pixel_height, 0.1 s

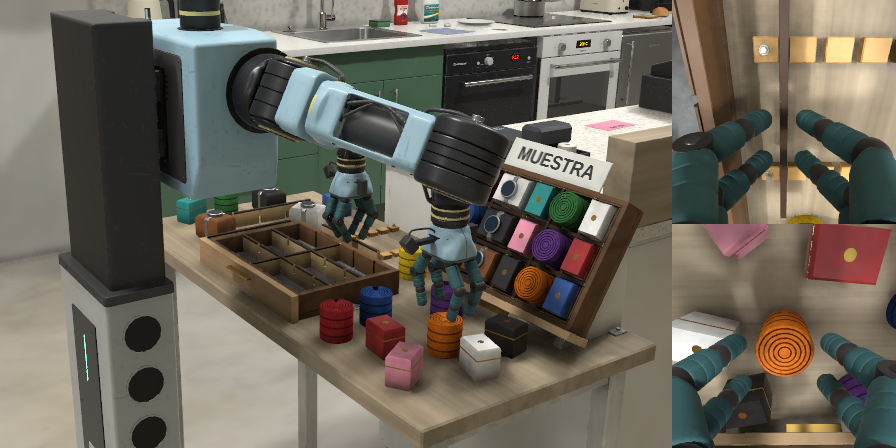R 179 575 1330, 0 100 0, -55 0 83, 55, tips 19 -36 131, 19 35 131, -19 35 131, -19 -35 131. L 34 616 1786, 0 100 0, 83 0 55, 17, tips 19 17 131, 19 -17 131, -19 -17 131, -19 17 131. Base. Camera 662, 0 32 95, 100 -1 0

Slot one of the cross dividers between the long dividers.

R445302087500500500501t500500500i500500500m500500500r500500500 L349239030500500500499t500499500i500500500m500500500r500500500 B500500500
